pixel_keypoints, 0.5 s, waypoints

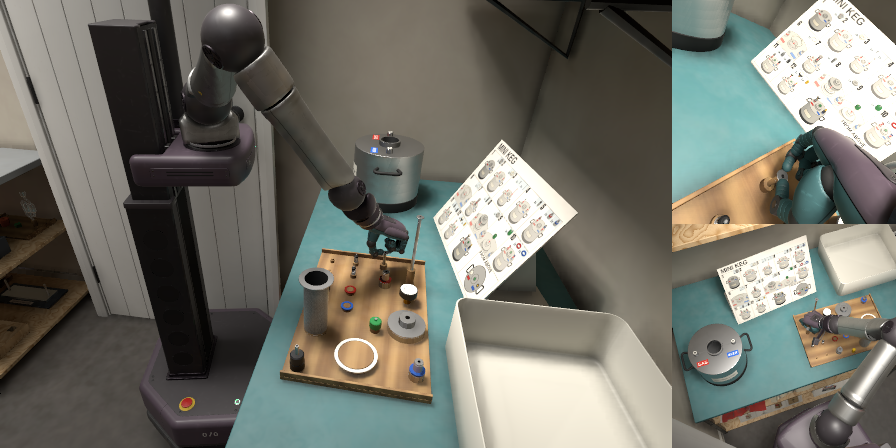R 124 78 978, 1 85 53, 92 -21 32, 3, tips 18 33 106, 19 59 108, 6 44 67, -10 41 60, -22 41 54. Base. Camera 1394, 4 -86 -51

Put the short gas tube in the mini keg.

R557411497551479499556478497t500501499i501496498m500500500r500500500l500500500 B500500500
